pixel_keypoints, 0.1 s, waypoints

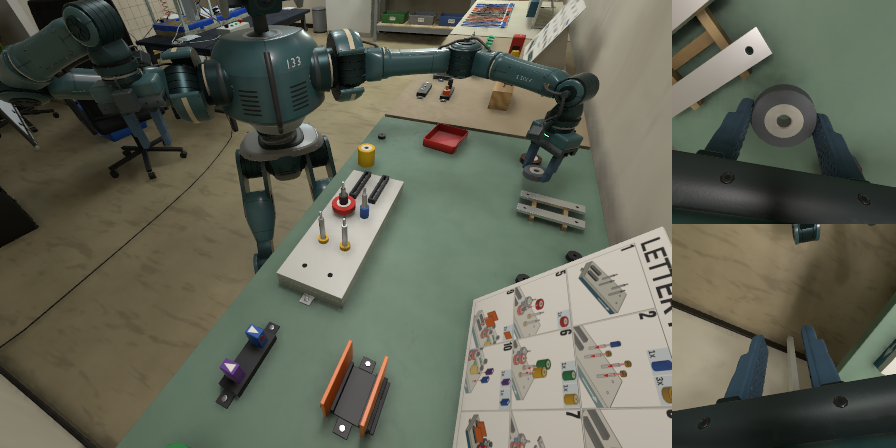R -380 -177 635, 6 71 70, 97 -20 12, 33. L 533 -142 801, 5 71 70, -27 -66 70, 57. Base. Camera 542, -5 -71 -70

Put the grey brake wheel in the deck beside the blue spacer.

R289285500 L690350443664407447679429452 B500500500
